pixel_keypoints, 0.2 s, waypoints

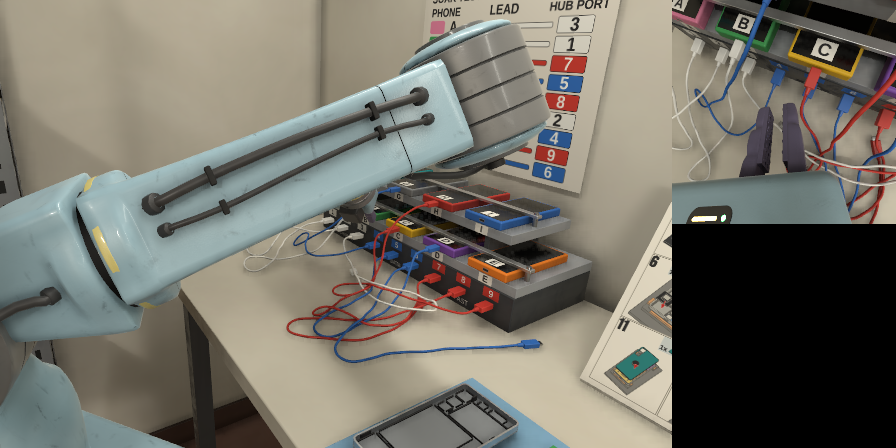R 57 -15 860, 29 42 86, 91 16 -38, 12. Base. Camera 1213, 3 -94 -34

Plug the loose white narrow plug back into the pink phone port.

R518457479518503484535506489 B500500500
